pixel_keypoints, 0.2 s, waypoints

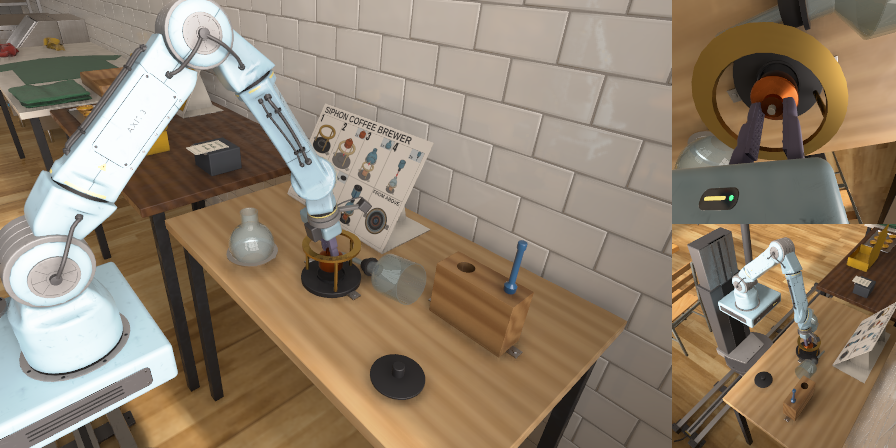R -7 59 982, 18 77 61, 56 42 -71, 23. Camera 641, 2 -86 -51

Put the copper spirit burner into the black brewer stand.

R485474500493535492498541508
